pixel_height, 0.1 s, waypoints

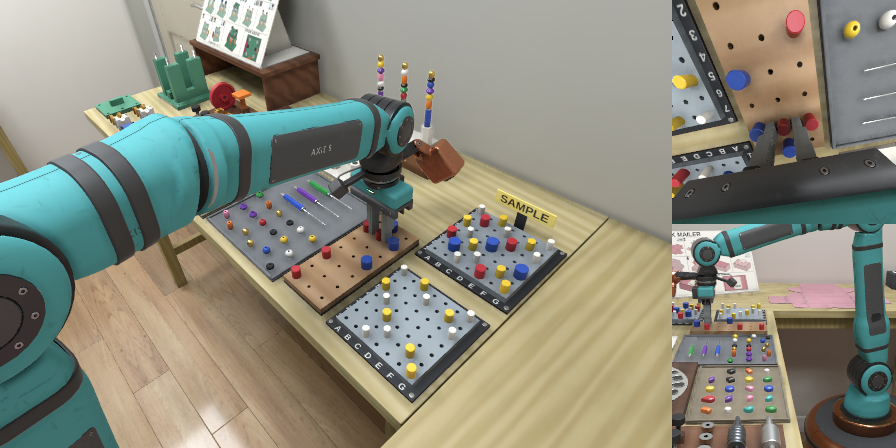R 54 547 619, 0 100 0, -66 0 75, 22. Camera 565, -4 65 76, 100 6 0

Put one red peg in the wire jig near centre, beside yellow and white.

R379231018500500501478
